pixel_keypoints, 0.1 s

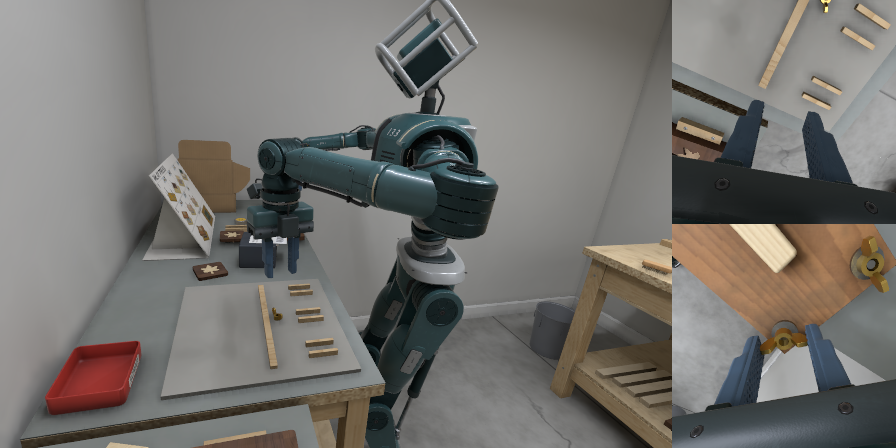R -184 -132 1566, -7 95 32, -89 -21 41, 38. L -104 83 676, -5 95 31, 87 -12 48, 36. Base. Camera 498, 7 -94 -32

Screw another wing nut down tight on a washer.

R458414500462456502453454499 L444473500 B500500500
